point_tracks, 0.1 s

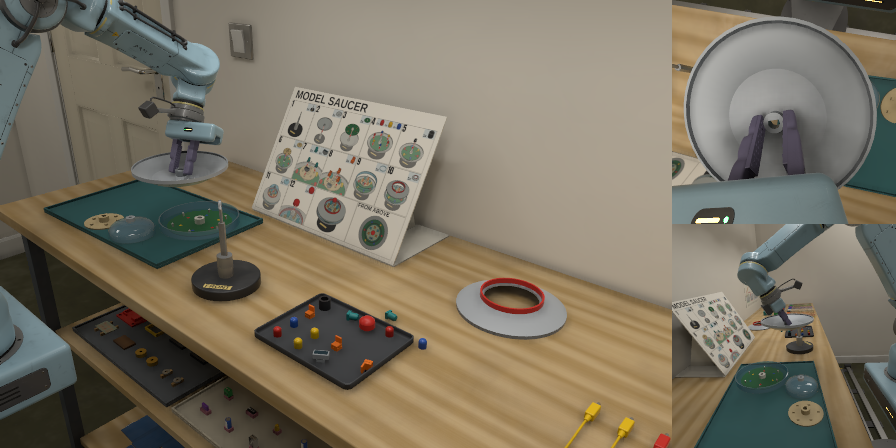R -306 -110 1171, -17 98 -7, -94 -14 32, 21. Base. Camera 552, 0 -91 -41
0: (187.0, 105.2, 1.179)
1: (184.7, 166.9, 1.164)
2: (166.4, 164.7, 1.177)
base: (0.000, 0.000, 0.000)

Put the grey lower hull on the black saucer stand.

0: (195.5, 102.7, 1.136)
1: (189.6, 166.4, 1.124)
2: (180.0, 165.4, 1.129)
